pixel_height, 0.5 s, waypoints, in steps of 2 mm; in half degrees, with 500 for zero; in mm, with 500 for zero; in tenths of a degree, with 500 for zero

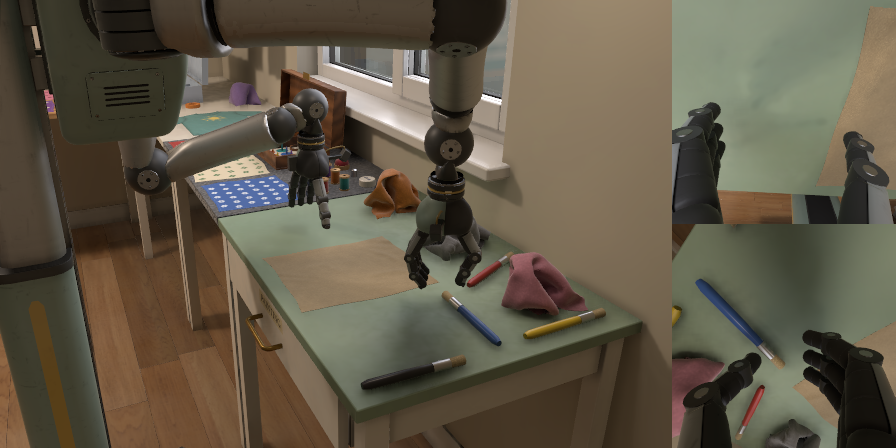R 175 492 933, 0 100 1, -97 0 24, 45, tips 0 -34 145, 23 28 147, 0 28 147, -23 28 147. L -58 509 1283, 0 100 0, 41 0 -91, 126, tips 0 76 145, 23 -74 147, 0 -74 147, -23 -74 147. Base. Camera 1327, 0 39 92, 100 1 0

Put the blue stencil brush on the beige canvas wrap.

R470287413500432499495t500504499i500500500m500500500r500500500 L312209409500500500500 B500500500
